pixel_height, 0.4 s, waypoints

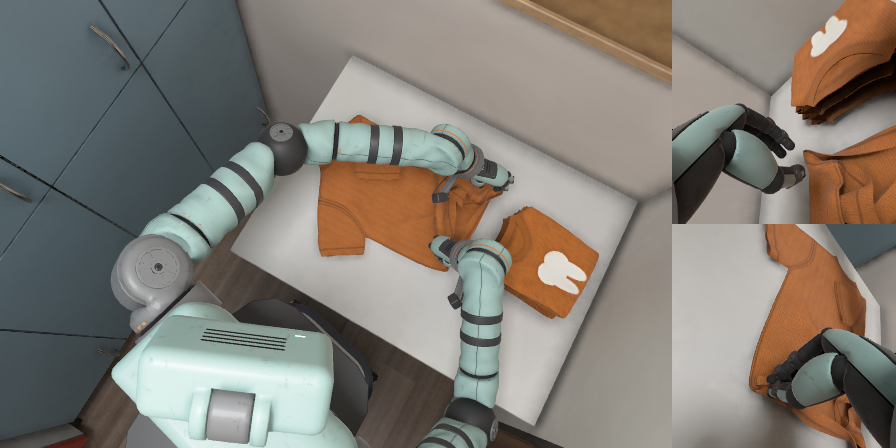R 230 1124 193, 26 96 -10, -64 25 72, 0, tips 11 33 104, 18 40 105, 3 39 105. L 312 1071 337, 15 99 7, -98 14 14, 19, tips 13 -25 104, 18 -56 105, 3 -57 105. Base. Camera 1146, 0 97 23, 100 0 0

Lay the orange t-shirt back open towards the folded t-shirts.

R445258022t506532482i496478487m502489493 L479193021502519515505t499504501i500499501m500500501 B500500500
